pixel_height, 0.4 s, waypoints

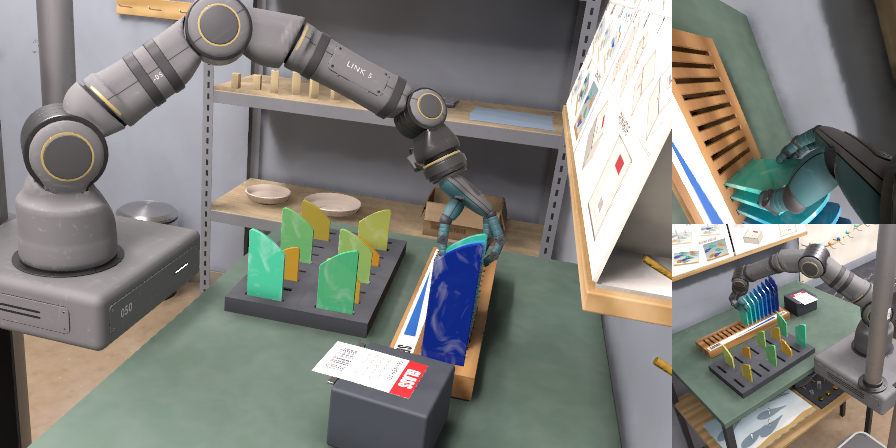R 221 381 981, -13 94 -32, 99 9 -13, 42, tips 13 10 105, 17 58 104, 2 73 105. Base. Camera 498, 3 34 94, 100 -8 0

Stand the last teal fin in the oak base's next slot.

R462258107500499500486t499515498i500500500m501486497 B500500500
